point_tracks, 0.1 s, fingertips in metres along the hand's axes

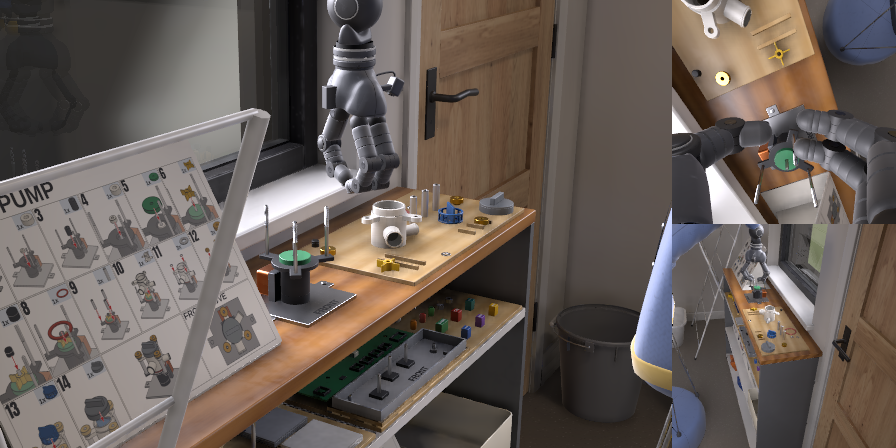R 25 -55 1464, 0 95 32, 52 27 -81, 21, tips 0 -23 159, 15 21 160, -15 21 159. Camera 1427, 0 -95 -32
0: (353.1, 105.1, 1.426)
1: (344.8, 182.4, 1.481)
2: (360.0, 189.2, 1.447)
3 thumb: (0.000, -0.023, 0.159)
4 index: (0.015, 0.021, 0.160)
5 middle: (-0.015, 0.021, 0.159)

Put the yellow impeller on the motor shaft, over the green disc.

0: (365.3, 107.1, 1.442)
1: (353.3, 184.7, 1.491)
2: (376.7, 189.1, 1.469)
4 index: (0.015, 0.022, 0.160)
